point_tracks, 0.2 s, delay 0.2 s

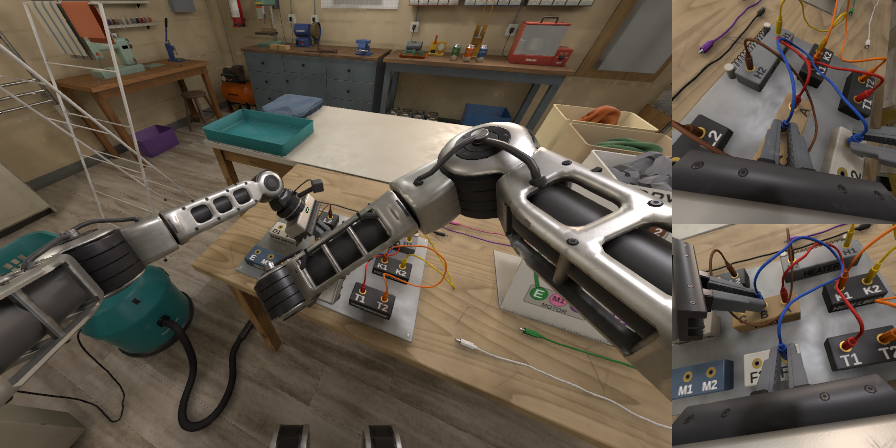R -19 111 508, 26 9 96, 92 27 -27, 11. L -12 39 585, 68 58 45, -13 70 -70, 11. Base. Head 0 45. Camera 1295, 0 -71 -70
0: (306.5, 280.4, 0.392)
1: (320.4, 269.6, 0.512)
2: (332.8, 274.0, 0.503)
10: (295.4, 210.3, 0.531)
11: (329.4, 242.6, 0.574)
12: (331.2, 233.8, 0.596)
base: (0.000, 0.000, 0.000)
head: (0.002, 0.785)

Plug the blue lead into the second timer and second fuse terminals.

0: (307.6, 282.4, 0.398)
1: (323.0, 272.0, 0.517)
2: (331.2, 274.9, 0.511)
10: (296.8, 213.4, 0.538)
11: (329.9, 243.9, 0.586)
12: (330.9, 238.2, 0.600)
